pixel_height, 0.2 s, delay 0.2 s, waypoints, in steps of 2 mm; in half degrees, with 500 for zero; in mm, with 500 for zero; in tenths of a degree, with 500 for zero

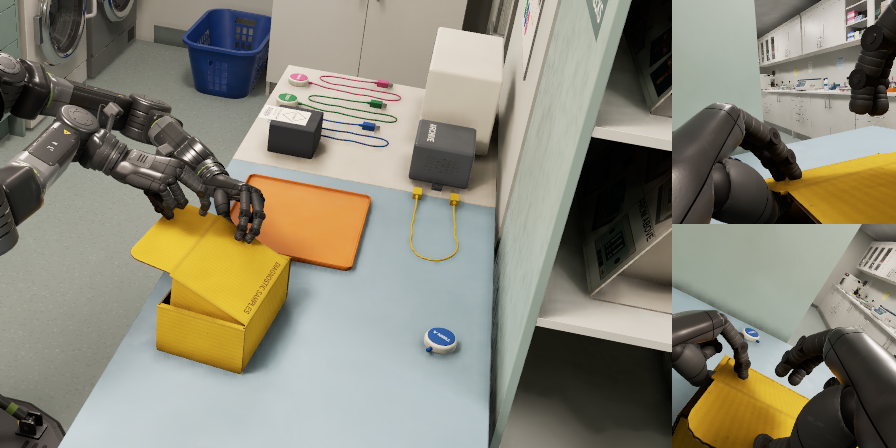R -160 804 1325, 48 88 7, 86 -45 -24, 54, tips 16 13 124, 24 82 125, 6 83 125, -10 40 66, -22 39 60. L -66 862 1348, 19 57 -80, -76 60 25, 1, tips 8 -39 123, 23 -50 122, 6 -60 125, -11 -43 56, -22 -42 51. Base. Camera 1853, 6 52 85, 99 -12 0

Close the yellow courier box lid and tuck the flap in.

R182224508487503472502t498498501i500500500m500500500r500499499l500500500 L239236495501500501499t510474489i498508496m499516493r501501500l501500501 B500500500
